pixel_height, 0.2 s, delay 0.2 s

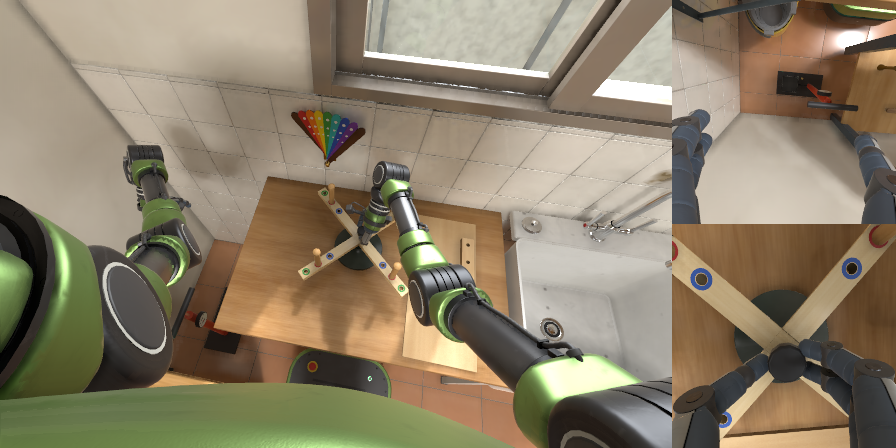R 85 865 429, -21 97 10, 17 -6 98, 25, tips 0 -21 145, 12 21 146, -12 22 147. L -505 844 446, 0 100 0, -19 0 -98, 126, tips 0 75 145, 12 -74 147, -12 -74 147. Camera 1002, 0 88 47, 100 0 0

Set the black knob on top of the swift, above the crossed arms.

R360231130500500500485t500510497i500493498m500491498 L173222158
